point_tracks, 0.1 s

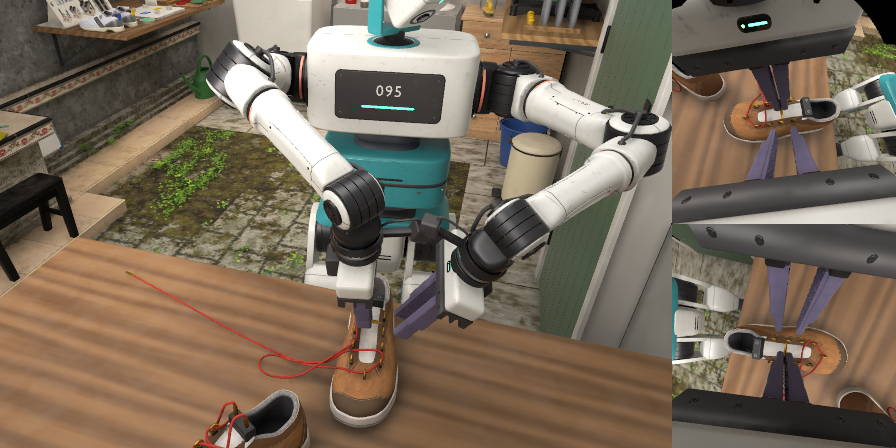R 44 148 838, 9 69 72, -13 73 -68, 4. L 107 153 830, -44 57 69, 13 -72 68, 24. Base. Camera 695, 1 -84 -54
0: (358.9, 269.2, 0.751)
1: (363.6, 310.1, 0.846)
2: (362.2, 322.8, 0.830)
10: (448.7, 283.3, 0.747)
11: (404.0, 308.9, 0.845)
12: (402.8, 332.9, 0.815)
base: (0.000, 0.000, 0.000)

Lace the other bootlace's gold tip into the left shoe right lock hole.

0: (366.7, 271.8, 0.749)
1: (363.6, 312.4, 0.844)
2: (362.4, 323.4, 0.831)
10: (453.6, 287.9, 0.753)
11: (402.2, 313.3, 0.844)
12: (401.4, 329.8, 0.823)
